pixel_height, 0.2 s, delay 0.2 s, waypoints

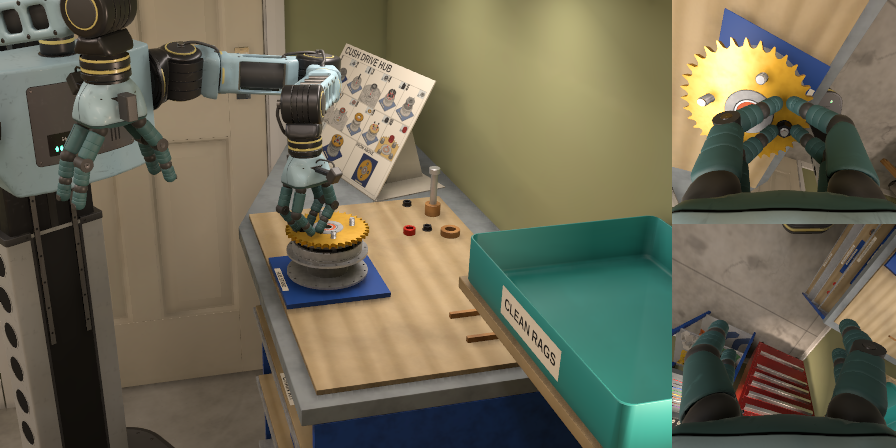R -277 413 1046, 0 100 0, 72 0 69, 112, tips 19 -66 131, 19 66 131, -19 66 131, -19 -66 131. L -47 651 1434, 4 100 -5, -78 0 -62, 2, tips 18 10 130, 19 -9 129, -19 -14 130, -19 15 130. Base. Camera 785, 0 41 91, 100 0 0

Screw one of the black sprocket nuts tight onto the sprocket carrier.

R117180372500500500500 L305226132499541500498t500482490i500526482m500533480r500465479
